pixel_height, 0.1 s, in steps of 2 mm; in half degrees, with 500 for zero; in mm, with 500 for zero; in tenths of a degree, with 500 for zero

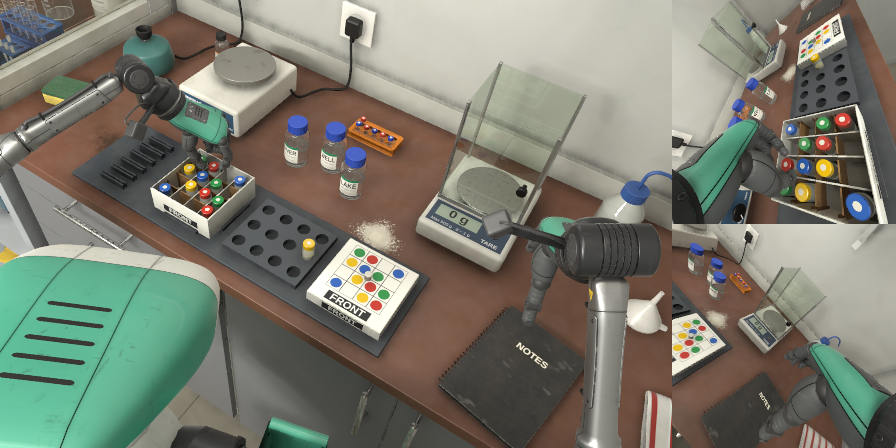R 306 586 429, 1 100 0, 30 0 95, 96, tips 15 -12 123, 21 106 124, 4 106 125, -13 107 122, -28 104 102. L -172 757 785, 2 100 9, -100 2 1, 12, tips 15 -28 124, 15 -66 125, 7 -44 66, -10 -42 59, -22 -41 53. Base. Camera 1724, 6 76 65, 100 -8 0

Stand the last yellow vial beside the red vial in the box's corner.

R533278569 L215163489500497500499t500501500i500500500m500502504r500501505l501502505 B500500500
